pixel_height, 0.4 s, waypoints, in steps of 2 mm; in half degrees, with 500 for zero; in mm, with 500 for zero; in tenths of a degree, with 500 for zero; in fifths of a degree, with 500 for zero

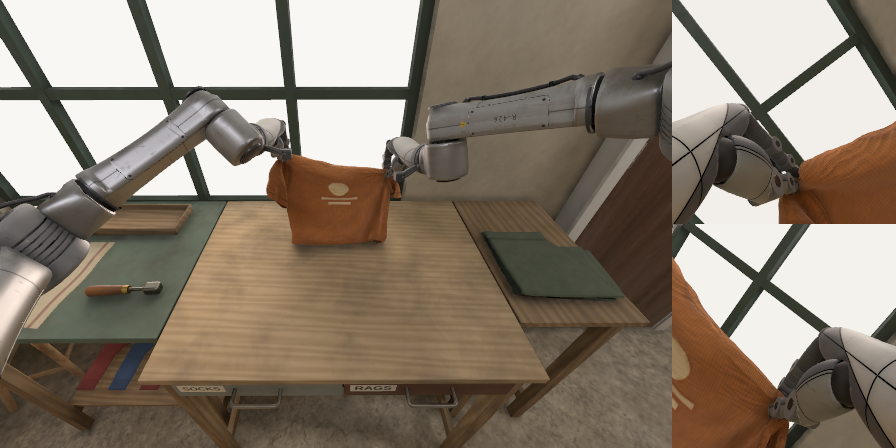R 140 382 696, -15 87 48, -28 -50 82, 0, tips 17 42 136, 19 58 136, 8 57 137, -11 51 132. L -137 334 694, 8 87 50, -12 50 -86, 0, tips 17 -43 135, 26 -55 136, 6 -54 136, -11 -51 131. Base. Head 0 39. Camera 1473, 0 63 77, 100 0 0

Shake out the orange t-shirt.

R387196520500494501500t505535483i502480491m498487493 L282182543500499500500t504467484i495520491m500510494r500500500 B501500500
